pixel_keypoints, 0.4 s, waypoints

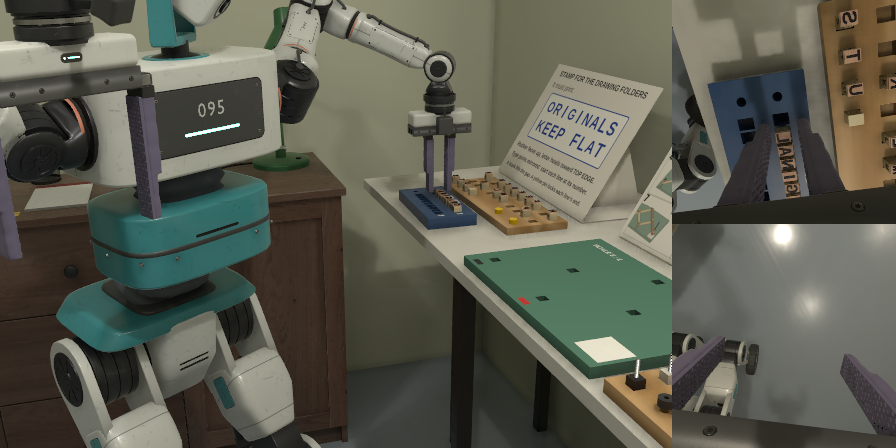R -233 -1 670, 3 94 33, -70 26 -67, 128. L 227 -86 1604, 4 94 33, 98 -9 17, 30. Base. Camera 500, -3 -94 -33

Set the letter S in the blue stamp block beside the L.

R229303500 L609340524619416524597419524 B500500500
